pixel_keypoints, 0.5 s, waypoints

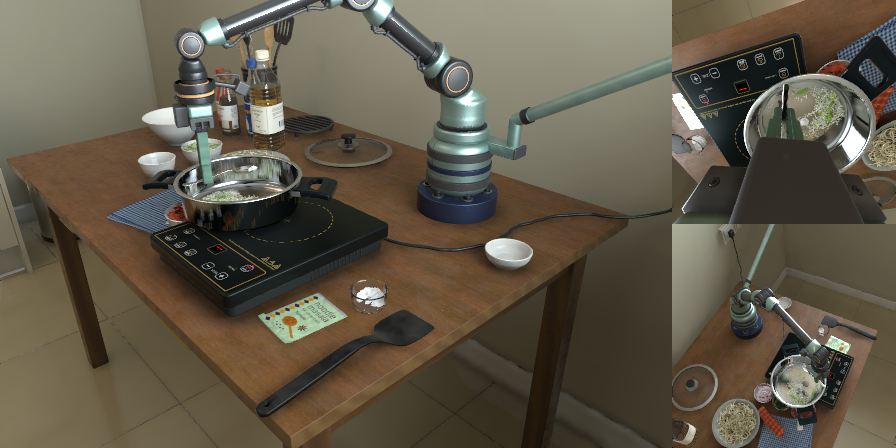R -237 -89 1049, 2 89 45, -35 -42 84, 7. Camera 556, -3 -89 -45

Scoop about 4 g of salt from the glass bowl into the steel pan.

R356320551351415546351409540
